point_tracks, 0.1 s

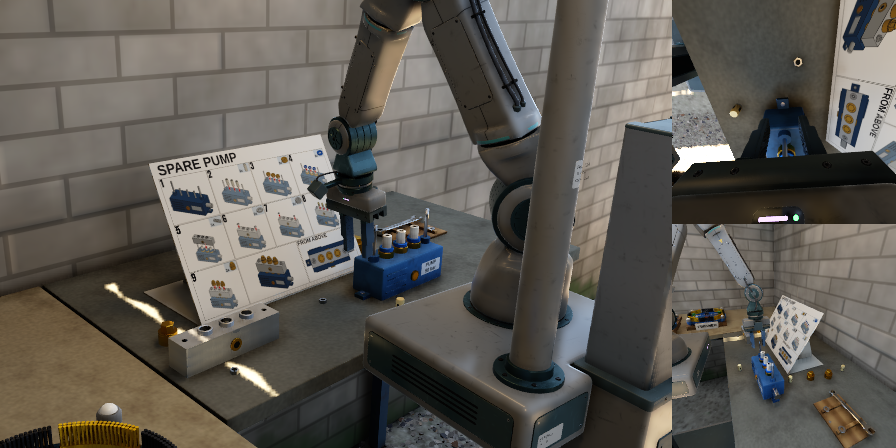R 42 44 1332, 6 91 42, -71 -26 66, 37. Base. Camera 587, 4 -94 -33
0: (354.1, 187.2, 1.282)
1: (368.2, 250.6, 1.313)
2: (346.1, 242.0, 1.351)
base: (0.000, 0.000, 0.000)

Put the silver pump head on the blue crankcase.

0: (327.2, 195.6, 1.238)
1: (340.5, 261.7, 1.267)
2: (318.3, 252.6, 1.304)
